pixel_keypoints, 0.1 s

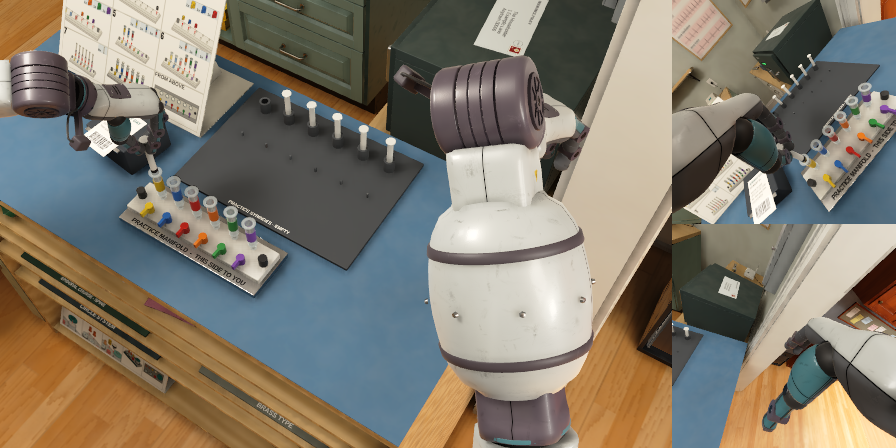R 212 -51 881, 2 57 82, 76 -54 36, 119, tips 21 -14 152, 30 130 154, 6 130 155. L -342 -144 1322, -4 48 87, -79 52 -32, 0, tips 21 -46 153, 33 -62 154, 8 -69 154. Base. Camera 1189, -2 -57 -82

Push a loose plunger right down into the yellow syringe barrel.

R696331500t500500500i500500500m500500500 L296320499305385501315376501t500494498i499503499m500503499 B500500500
